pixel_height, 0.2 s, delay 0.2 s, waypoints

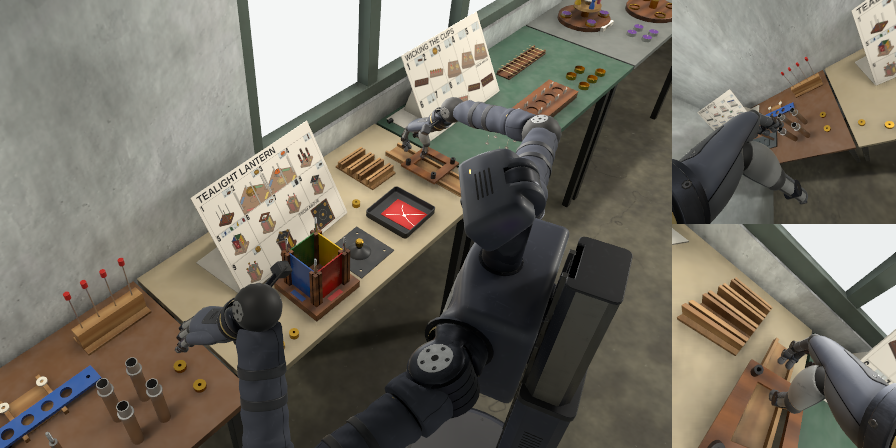R 249 1231 1584, -1 100 0, -73 -1 68, 42, tips 15 18 125, 24 75 126, 6 75 125, -10 40 66, -22 39 59. L -204 939 640, 0 100 0, 90 0 -44, 96, tips 15 12 123, 21 -106 124, 4 -106 125, -13 -107 122, -28 -104 102. Base. Camera 1287, 0 70 71, 100 0 0

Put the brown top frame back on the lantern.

R413157026500501500485t500505499i500491499m500492500r500500500l500500500 L220348347 B500500500
